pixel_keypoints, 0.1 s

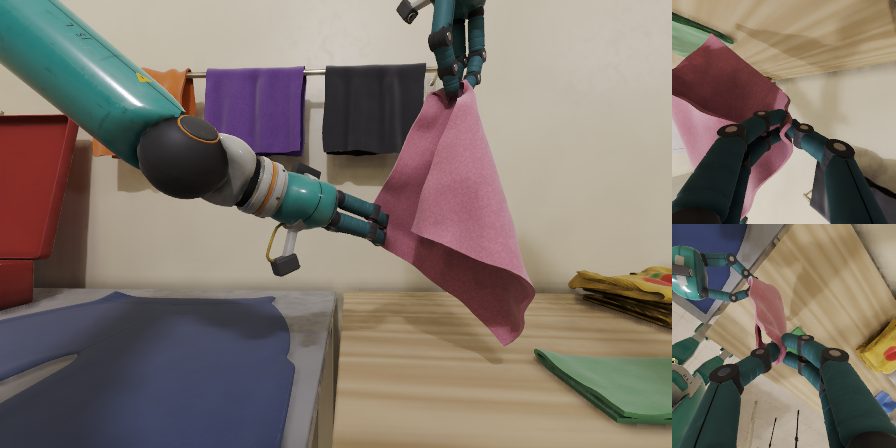R 150 -175 360, 4 99 12, 71 -11 69, 0, tips 0 -12 146, 12 5 148, -12 5 146. L 49 9 387, 78 29 56, -59 3 81, 0, tips 0 8 146, 12 -5 147, -12 -5 148. Base. Head 6 0. Camera 958, 0 -100 0

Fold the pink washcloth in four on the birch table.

R626139483619290485624297490t500517492i500486493m500489495 L457440495524500503534499505t500482491i500513494m500515493
